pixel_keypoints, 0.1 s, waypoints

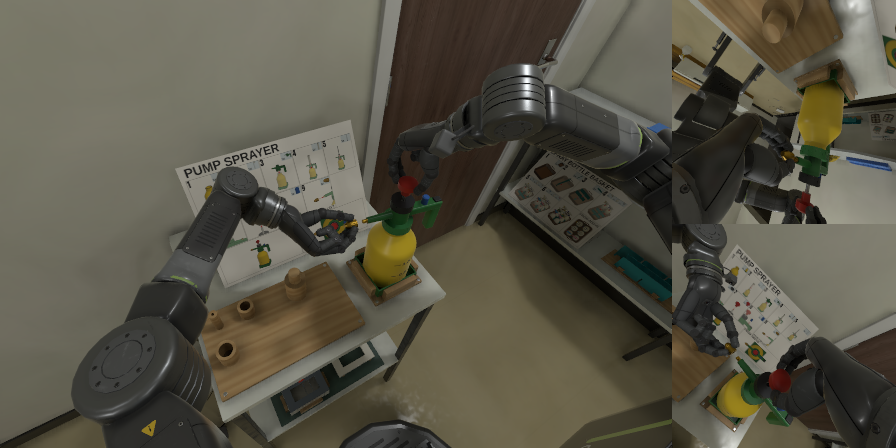R 133 -77 592, -3 65 76, -64 -60 48, 29, tips 15 24 124, 24 68 125, 6 68 125, -10 42 56, -22 42 51. L 25 1 629, 94 -24 24, -19 -96 -20, 8, tips 15 -35 124, 23 -58 125, 6 -57 125, -10 -42 57, -22 -41 51. Base. Camera 703, 3 -64 -76

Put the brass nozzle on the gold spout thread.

R587350497578443504564428492t501512497i499492498m500493498r500499501l500500500 L452522502512492503513507498t501488496i500506498m500506497r500500500l501501501 B500500500
